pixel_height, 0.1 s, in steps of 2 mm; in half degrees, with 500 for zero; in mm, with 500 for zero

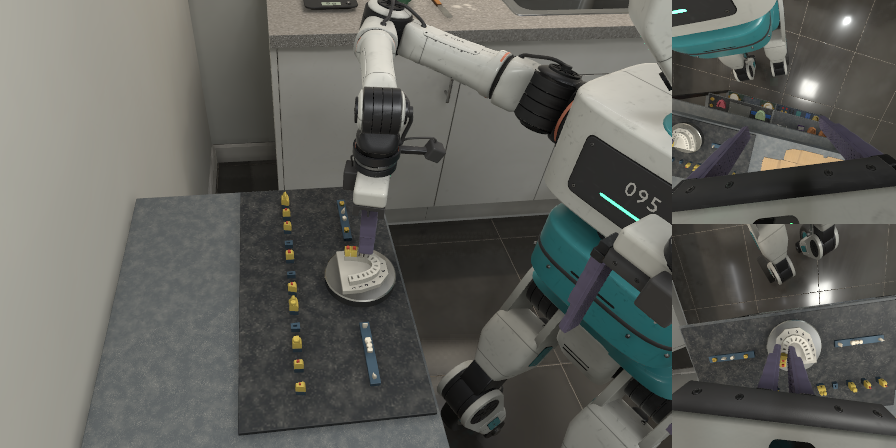R 71 644 617, 0 100 0, -16 0 -99, 13. L 319 491 293, 0 100 0, 51 0 -86, 128. Camera 1584, 2 70 72, 100 -3 0

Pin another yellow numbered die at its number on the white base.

R365243468500500500494 L622367547
